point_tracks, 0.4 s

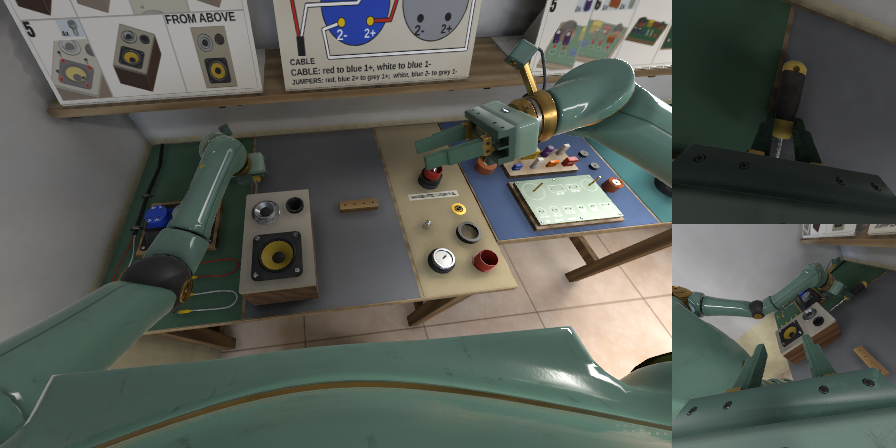R 141 -109 380, -93 26 24, 4 -60 80, 50. L -240 -148 742, 0 2 100, 99 -14 0, 26. Base. Head -5 59. Camera 596, 0 -51 -86
0: (514.3, 123.3, 0.351)
1: (433.5, 160.9, 0.352)
2: (421.7, 143.8, 0.408)
10: (238.4, 163.0, 0.622)
11: (261.8, 172.2, 0.742)
12: (246.6, 174.4, 0.742)
base: (0.000, 0.000, 0.000)
head: (-0.085, 1.036)

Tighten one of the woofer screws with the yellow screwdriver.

0: (519.3, 126.9, 0.325)
1: (432.8, 169.6, 0.328)
2: (419.3, 146.5, 0.380)
10: (206.2, 168.1, 0.574)
11: (238.7, 176.9, 0.691)
12: (231.9, 177.7, 0.694)
